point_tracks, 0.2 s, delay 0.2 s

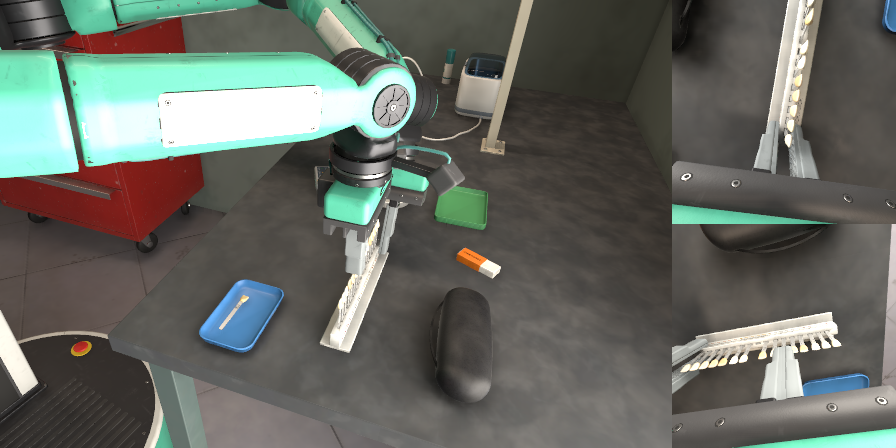R 24 46 560, -3 82 57, -32 53 -79, 0. L 60 29 686, -15 95 27, -95 -22 24, 12. Camera 438, 4 -82 -58
0: (360.6, 173.4, 0.492)
1: (356.8, 256.2, 0.568)
2: (352.0, 266.0, 0.552)
10: (390.2, 162.5, 0.654)
11: (365.0, 239.8, 0.690)
12: (385.8, 244.8, 0.682)

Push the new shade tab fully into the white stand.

0: (361.7, 158.8, 0.482)
1: (357.8, 245.2, 0.558)
2: (353.0, 254.8, 0.542)
10: (390.5, 162.2, 0.653)
11: (352.9, 236.7, 0.694)
12: (398.6, 247.4, 0.677)
